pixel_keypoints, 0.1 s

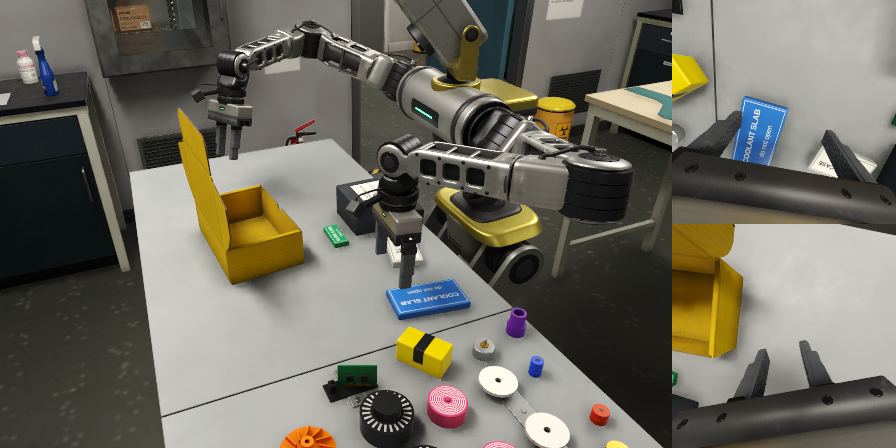R -266 -174 1285, -13 95 29, -75 -29 60, 40. L 103 72 951, -1 87 49, -29 -47 83, 104. Base. Camera 623, -2 -86 -51

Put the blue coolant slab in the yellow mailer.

R392311520400387521384382518 L582484491570542496596600494 B500500500
